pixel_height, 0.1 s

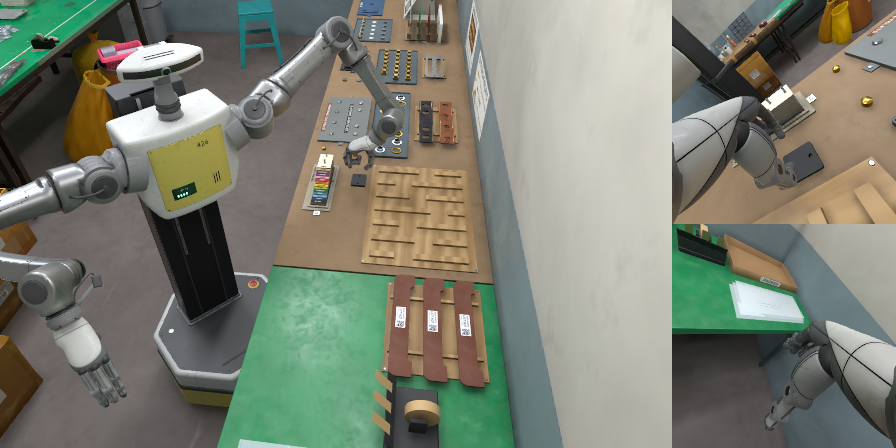R -509 948 559, 0 100 0, 62 0 -78, 104, tips 9 -10 133, 25 112 135, 7 113 135, -11 113 131. L 62 1079 1473, -1 100 1, 99 1 -15, 26, tips 14 -21 129, 17 -80 130, 7 -47 78, -11 -44 69. Base. Camera 1139, -1 68 73, 100 2 0

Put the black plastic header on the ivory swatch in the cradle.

R106373190 L358172032499500500510t499508500i499492500m500500501r500501502 B500500500
